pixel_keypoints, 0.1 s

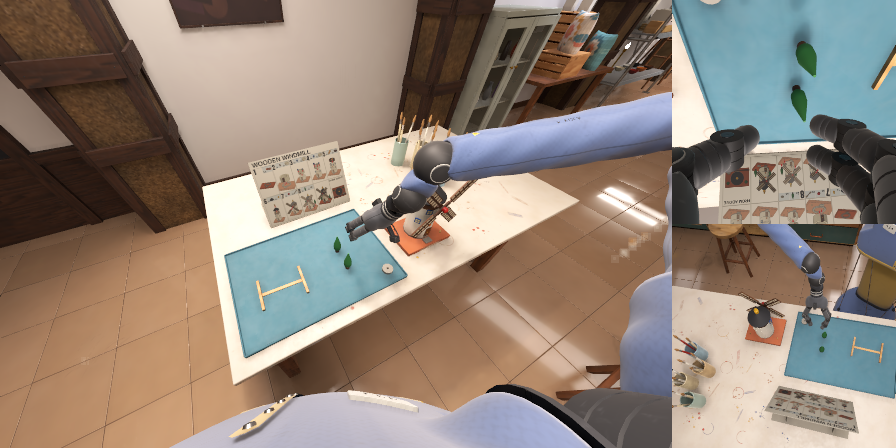R 90 21 763, -31 32 89, -88 24 -40, 44, tips 0 -34 177, 15 32 178, -15 33 178. Base. Head -3 47. Camera 778, 0 -68 -73

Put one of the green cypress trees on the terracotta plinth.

R531506518529517517509525522t500499500i500500500m500500500 B500500500 E501500
